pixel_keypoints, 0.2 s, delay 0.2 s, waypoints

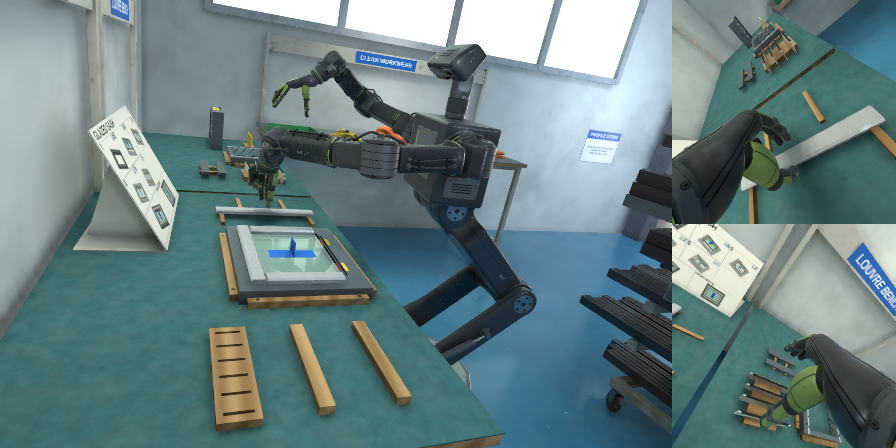R -159 -408 1533, -30 91 30, -94 -23 -26, 96, tips 15 -12 123, 21 106 124, 4 106 125, -13 107 122, -28 104 102. L -207 -74 1286, -14 92 36, 36 39 -85, 40, tips 15 -20 124, 24 -74 126, 6 -75 126, -10 -40 66, -21 -39 60. Base. Camera 454, 14 -93 -34

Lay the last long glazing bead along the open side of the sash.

R464277500470335500439320500 L434407508432470507429460508t500500500i500500500m500500500r500500500l500500500 B500499500
